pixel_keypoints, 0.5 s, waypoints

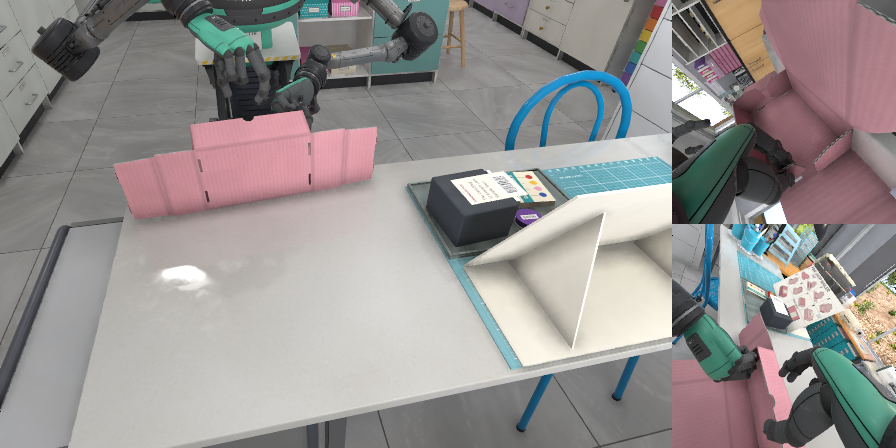R -169 -242 784, 6 82 57, 91 19 -37, 58, tips 15 10 124, 23 83 126, 6 84 125, -10 41 66, -21 39 60. L -69 -172 853, 37 77 -51, 93 -30 23, 0, tips 15 -39 123, 24 -52 125, 8 -50 123, -10 -43 56, -22 -42 51. Base. Camera 1284, 2 -76 -65

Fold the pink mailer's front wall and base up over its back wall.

R401214437391324434436318480t500500500i500500500r500500499l500500500 L447319502470374504460377504t507459475i494523487m496513493r500500500l501501501 B500500500
